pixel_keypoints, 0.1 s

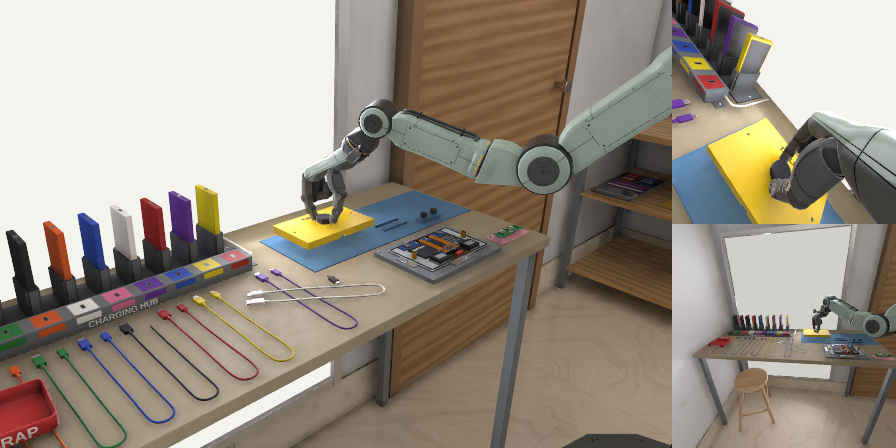R -28 -22 1368, 0 92 39, -89 -18 43, 17, tips 20 31 148, 21 79 150, 8 54 76, -14 52 68. Base. Camera 1388, 1 -92 -39

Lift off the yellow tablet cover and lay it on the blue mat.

R476417507481492510473490505t502519495i503481494m500500500r500500500 B500500500
